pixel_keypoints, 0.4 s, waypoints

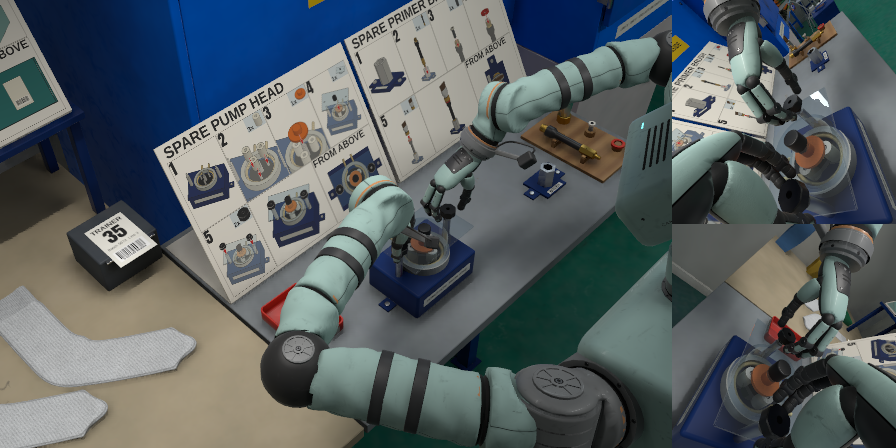R 192 -25 1461, 4 70 72, -91 31 -26, 34, tips 12 16 104, 20 63 105, 5 62 106. L 104 37 1404, 2 71 71, -26 68 -68, 34, tips 13 -16 105, 20 -63 106, 5 -63 105. Base. Camera 1160, -3 -70 -71

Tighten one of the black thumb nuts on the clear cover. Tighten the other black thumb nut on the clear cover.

R616396502613462507608490495t500505500i500494500m500494500 L565451499572544503555518496t499495500i500506500m500505500 B500500500
